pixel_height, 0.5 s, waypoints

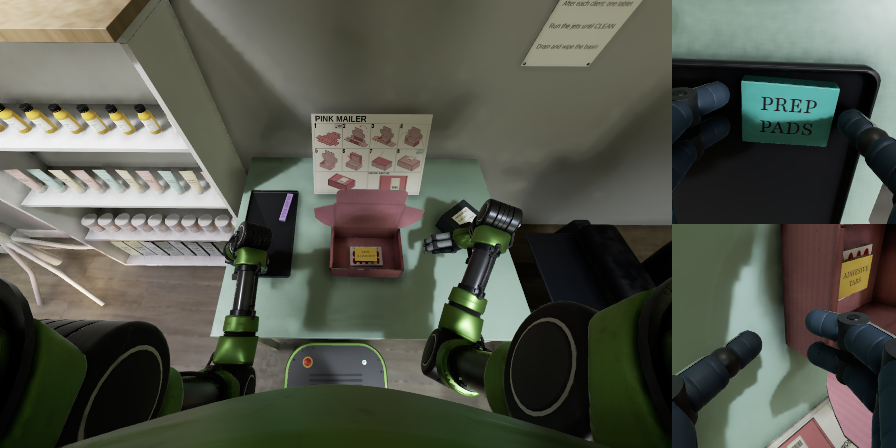R 301 754 342, -63 77 6, -77 -63 -3, 28, tips 0 -23 145, 12 22 146, -12 22 146. L -286 835 316, 0 100 0, -100 0 7, 69, tips 0 44 146, 12 -42 147, -12 -42 146. Base. Head 0 60. Camera 861, 0 87 50, 100 0 0

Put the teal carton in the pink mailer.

R431248107500500500499t500500500i500500500m500500500 L250266019500500500498t500498500i500502500m500502500 B500500500
